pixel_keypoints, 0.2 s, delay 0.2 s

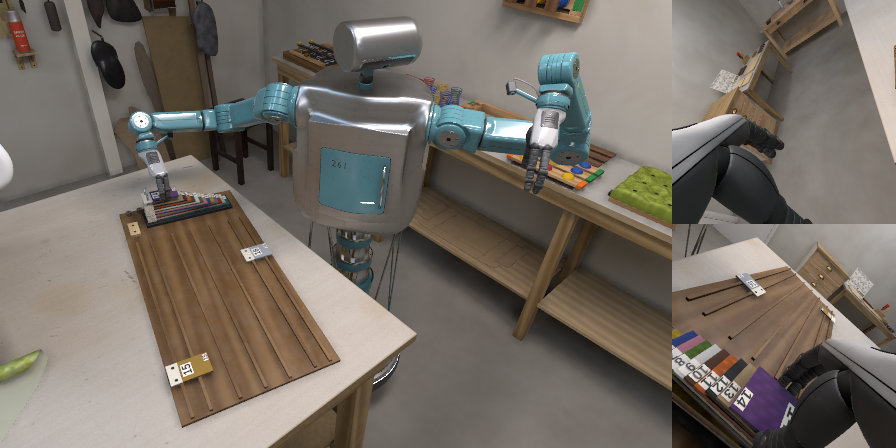R -555 -102 1499, -5 80 59, 48 54 -69, 52, tips 15 13 124, 21 80 125, 4 80 125. L 419 -111 1015, -6 80 59, 23 -57 79, 96, tips 15 12 123, 21 -106 124, 4 -106 125. Base. Camera 937, 5 -81 -59

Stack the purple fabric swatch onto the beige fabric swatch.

R321406504326449500330462507t500507499i500495499m500497499 L708346500
